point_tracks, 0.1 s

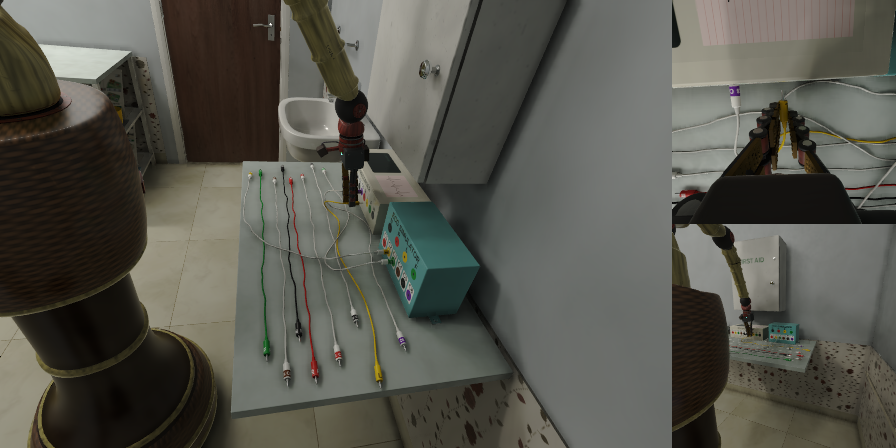R 45 -75 1009, 3 78 62, 18 61 -77, 11. Base. Camera 604, 11 -79 -60
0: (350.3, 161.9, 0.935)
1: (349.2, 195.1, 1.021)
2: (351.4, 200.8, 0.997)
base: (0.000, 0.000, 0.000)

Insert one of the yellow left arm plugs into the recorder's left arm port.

0: (350.9, 162.2, 0.936)
1: (350.1, 196.4, 1.018)
2: (351.5, 200.1, 1.002)
